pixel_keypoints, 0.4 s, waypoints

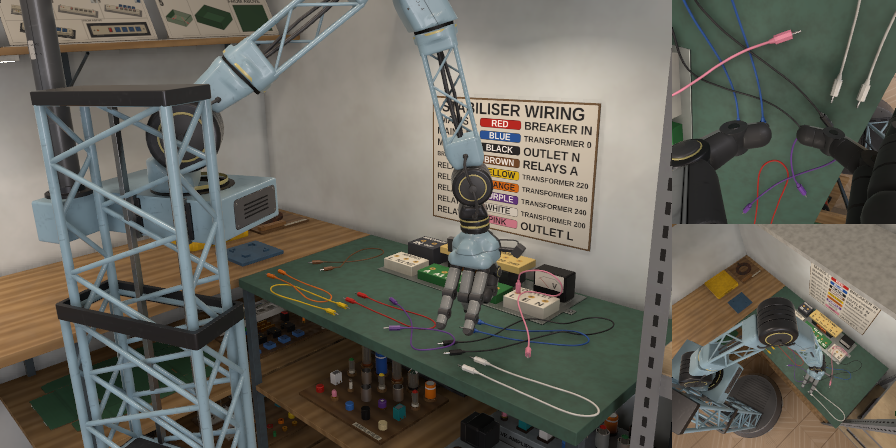R 314 176 1341, 14 94 31, -61 33 -72, 26, tips 0 -25 158, 30 121 160, 0 24 160, -30 122 159. Camera 1505, -5 -96 -29

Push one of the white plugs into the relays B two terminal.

R664596435650664449636673446t500500500i500504496m500500500r500503497
